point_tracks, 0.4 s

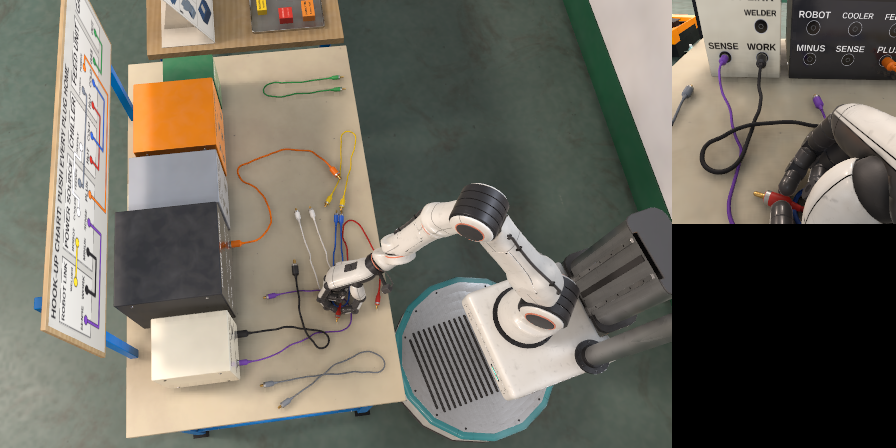R 7 261 1707, -11 80 59, -98 -17 4, 0, tips 25 50 155, 26 80 157, 9 62 103, -14 57 92, -30 56 83. Base. Camera 1683, 3 -38 -93
0: (342.2, 280.8, 1.636)
1: (340.6, 311.2, 1.706)
2: (334.0, 310.0, 1.707)
3: (0.025, 0.050, 0.155)
4: (0.026, 0.080, 0.157)
5: (0.009, 0.062, 0.103)
6: (-0.014, 0.057, 0.092)
7: (-0.030, 0.056, 0.083)
base: (0.000, 0.000, 0.000)

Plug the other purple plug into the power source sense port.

0: (342.3, 280.5, 1.633)
1: (340.8, 311.1, 1.703)
2: (334.2, 309.9, 1.704)
3: (0.027, 0.068, 0.146)
4: (0.029, 0.063, 0.148)
5: (0.009, 0.062, 0.096)
6: (-0.014, 0.057, 0.085)
7: (-0.029, 0.057, 0.077)
